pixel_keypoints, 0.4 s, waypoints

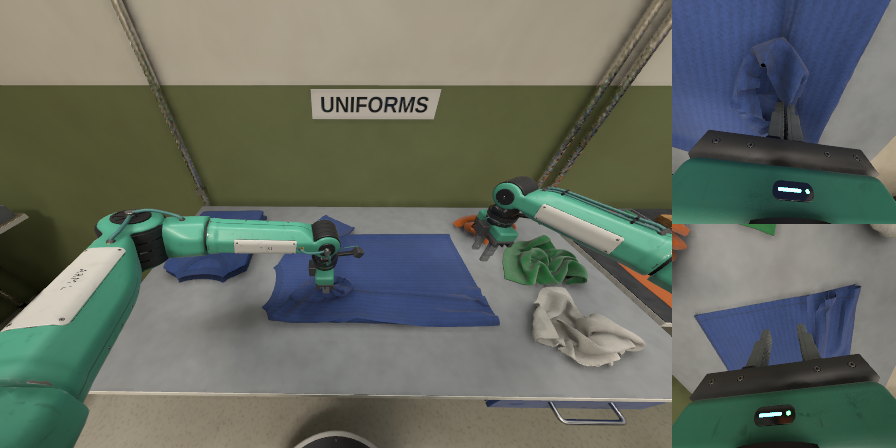R 441 84 683, 1 77 64, 0 64 -77, 38. L -30 195 682, -1 77 64, 0 64 -77, 3. Base. Head 0 40. Camera 1435, 0 -76 -64

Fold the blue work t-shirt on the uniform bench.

R660494500 L490534533491577535491571524 B500500500
